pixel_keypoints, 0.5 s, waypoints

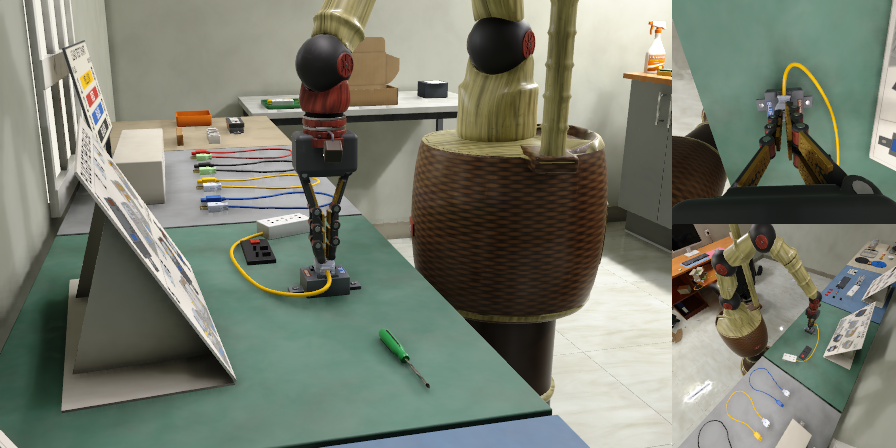R -17 37 1111, 0 96 28, -98 6 -20, 4. Base. Camera 419, -1 -96 -29

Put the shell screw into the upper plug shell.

R487422501494536501481537502 B500500500
